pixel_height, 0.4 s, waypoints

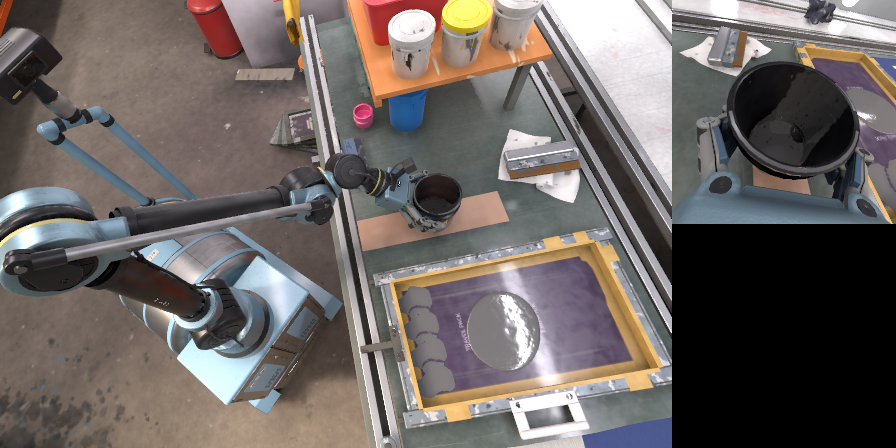R 120 810 393, 81 57 -13, -15 0 -99, 97. Camera 893, -14 90 40, 99 15 0

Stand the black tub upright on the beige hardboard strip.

R435210060501500501482
